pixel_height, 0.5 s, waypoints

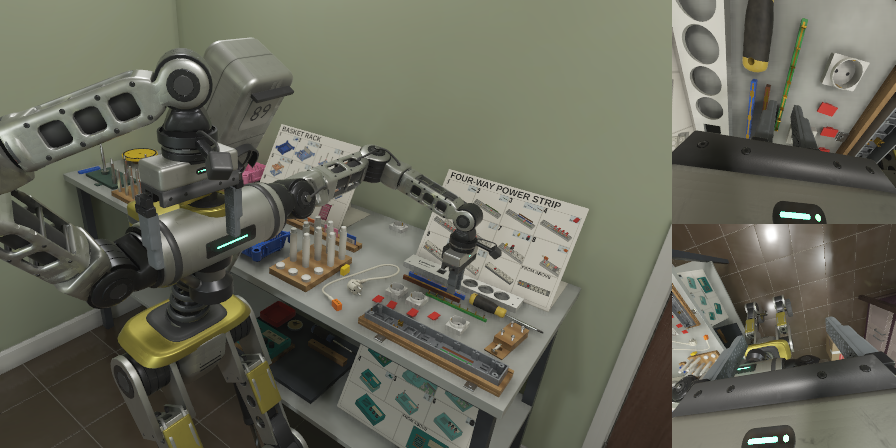R -166 322 569, 0 100 0, -64 0 -77, 110. L 358 732 1112, -1 100 0, -63 -1 -78, 22. Base. Camera 793, 2 45 89, 100 -5 0

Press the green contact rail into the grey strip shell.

R196241471 L458288061500499500500 B501500500
